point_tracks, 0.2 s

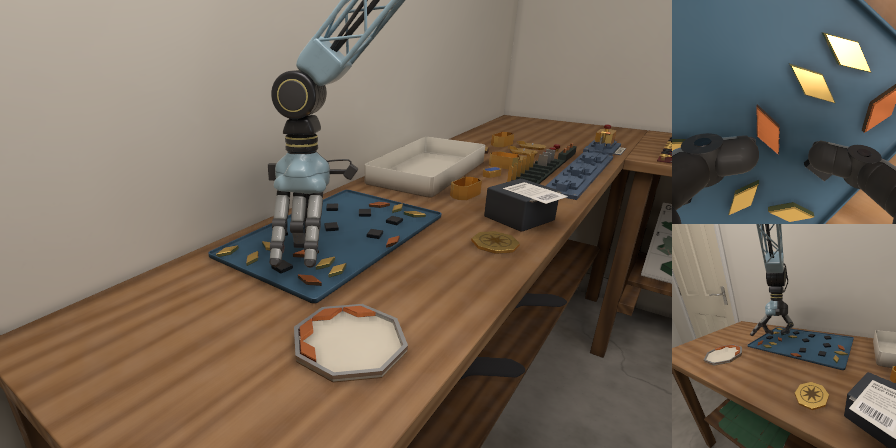R -60 31 919, 1 94 33, -11 33 -94, 35, tips 0 -30 158, 30 125 157, 0 28 160, -30 123 159. Camera 445, -2 -91 -41
0: (302.2, 179.4, 0.879)
1: (306.8, 233.9, 0.945)
2: (302.0, 244.1, 0.893)
3: (0.000, -0.030, 0.158)
4: (0.030, 0.125, 0.157)
5: (0.000, 0.028, 0.160)
6: (-0.030, 0.123, 0.159)

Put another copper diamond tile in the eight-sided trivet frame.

0: (302.4, 180.3, 0.890)
1: (306.6, 234.0, 0.956)
2: (302.9, 244.2, 0.905)
3: (0.000, -0.031, 0.159)
6: (-0.030, 0.125, 0.157)
